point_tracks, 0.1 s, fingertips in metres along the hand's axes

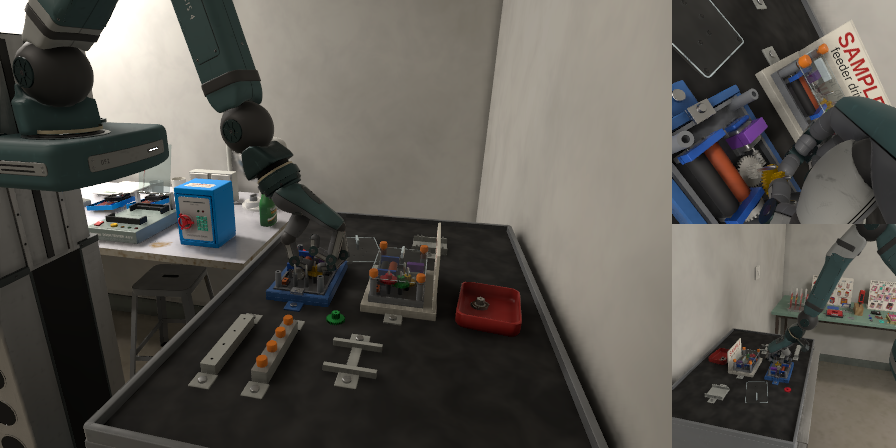R -32 76 647, -9 99 11, 99 10 -6, 0, tips 18 36 106, 19 56 107, 6 45 63. Base. Camera 315, 1 -94 -33
0: (320.6, 194.2, 0.634)
1: (307.3, 272.8, 0.648)
2: (320.4, 274.1, 0.647)
3 thumb: (0.018, 0.036, 0.106)
4 index: (0.019, 0.056, 0.107)
5 middle: (0.006, 0.045, 0.063)
base: (0.000, 0.000, 0.000)

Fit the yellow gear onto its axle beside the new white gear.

0: (320.6, 197.0, 0.634)
1: (306.6, 275.1, 0.649)
2: (319.7, 276.6, 0.648)
3 thumb: (0.019, 0.038, 0.105)
4 index: (0.020, 0.053, 0.106)
5 middle: (0.006, 0.045, 0.064)
